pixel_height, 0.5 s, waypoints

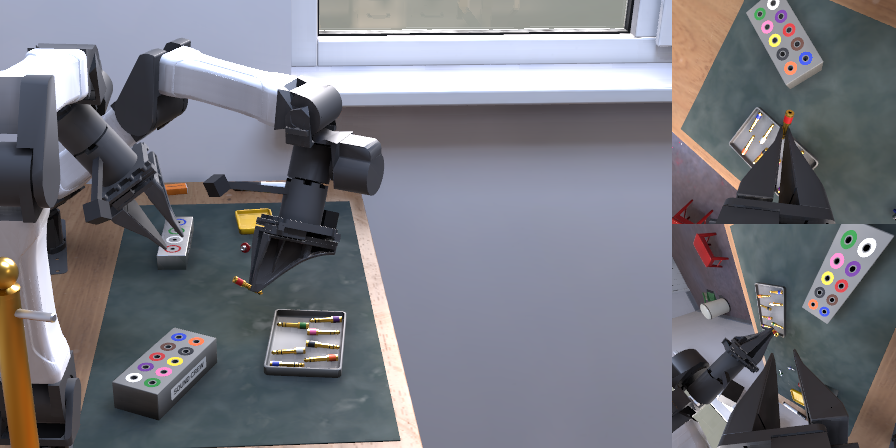R -200 584 1205, 57 81 15, -79 59 -15, 23. L -98 674 1251, -19 89 -41, -42 31 86, 5. Camera 767, 1 43 91, 100 -1 0

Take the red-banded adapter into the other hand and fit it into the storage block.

R173238163488474487500 L228276100487480522495
